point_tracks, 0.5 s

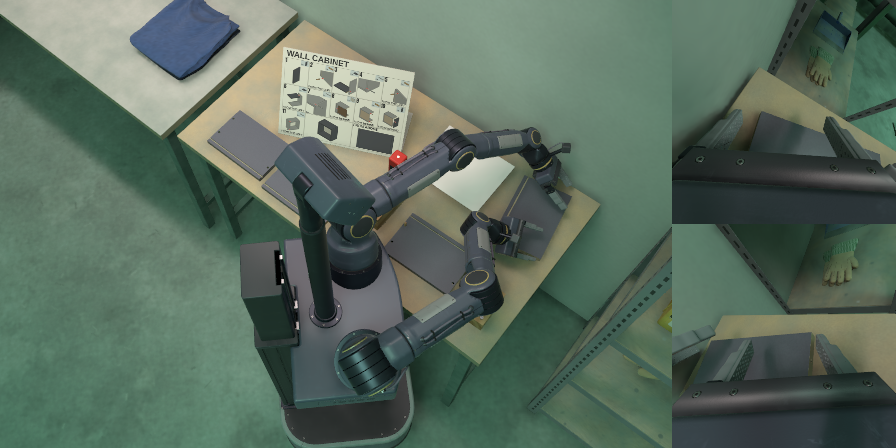R 592 59 2044, 88 23 43, -25 97 -2, 80. L 705 -92 2112, 63 70 34, -36 65 -67, 104. Base. Camera 1924, -4 -45 -89
0: (502.4, 233.7, 1.993)
1: (537.5, 226.5, 2.045)
2: (529.5, 258.9, 2.043)
10: (543.4, 164.7, 2.071)
11: (561.5, 205.7, 2.070)
12: (566.8, 180.7, 2.153)
base: (0.000, 0.000, 0.000)

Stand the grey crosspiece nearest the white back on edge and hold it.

0: (504.8, 234.3, 2.004)
1: (539.8, 227.5, 2.056)
2: (531.5, 259.6, 2.054)
10: (543.0, 171.7, 2.074)
11: (560.4, 212.9, 2.073)
12: (566.2, 187.8, 2.156)
base: (0.000, 0.000, -0.001)
